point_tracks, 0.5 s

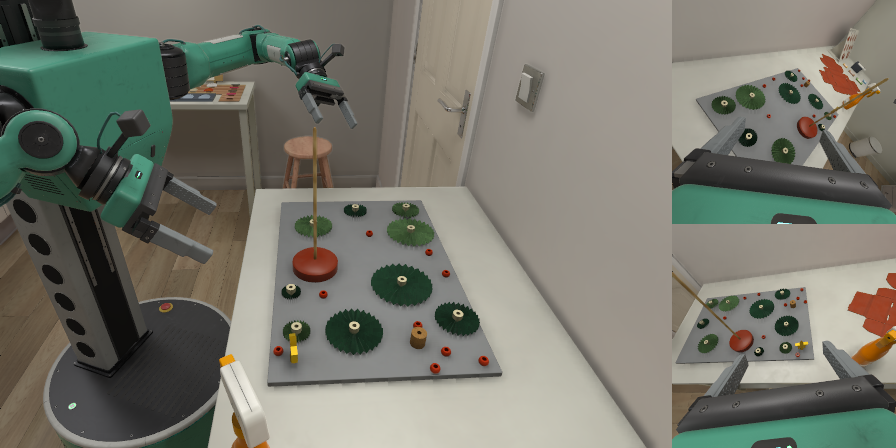R -184 5 590, 74 47 49, 19 54 -82, 110. L -1 -250 1017, 41 86 -31, -69 6 -72, 110. Base. Camera 591, 2 -84 -55
0: (117.7, 182.4, 0.532)
1: (205.4, 203.0, 0.643)
2: (199.8, 254.8, 0.537)
10: (315.1, 81.3, 1.054)
11: (315.1, 115.7, 0.970)
12: (352.5, 121.9, 1.064)
base: (0.000, 0.000, 0.000)

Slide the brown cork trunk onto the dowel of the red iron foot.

0: (117.8, 182.4, 0.532)
1: (205.5, 203.1, 0.643)
2: (199.8, 254.9, 0.537)
10: (315.1, 85.2, 1.069)
11: (318.0, 130.1, 1.015)
12: (356.9, 119.9, 1.090)
